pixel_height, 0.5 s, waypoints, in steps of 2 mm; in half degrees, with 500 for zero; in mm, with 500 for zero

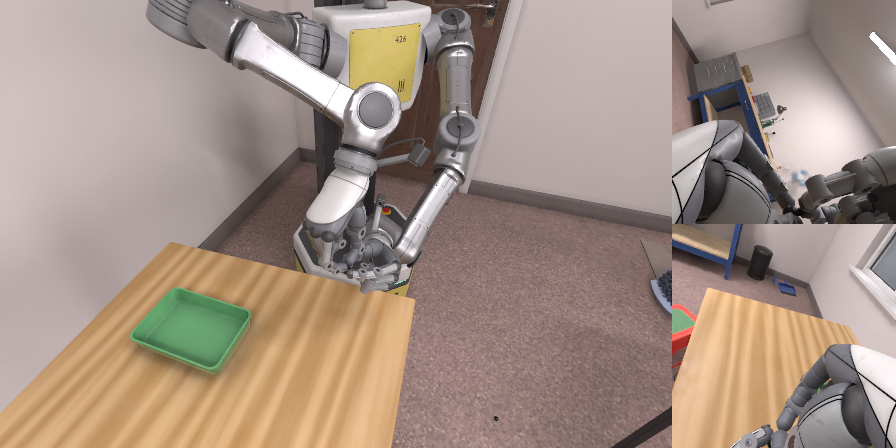R 13 401 376, 14 99 -8, -71 5 -71, 0, tips 18 43 123, 19 61 125, 7 48 70, -11 46 62. L 19 418 380, -72 -38 -58, -63 1 77, 0, tips 17 -39 134, 18 -61 135, 7 -49 68, -11 -47 60. Camera 1273, 0 64 76, 100 1 0

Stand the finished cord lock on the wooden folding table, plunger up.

R345263436500500500509t499489499i499510499m500500506r500499505 L348269427t501464483i506533481m500500500r500501500
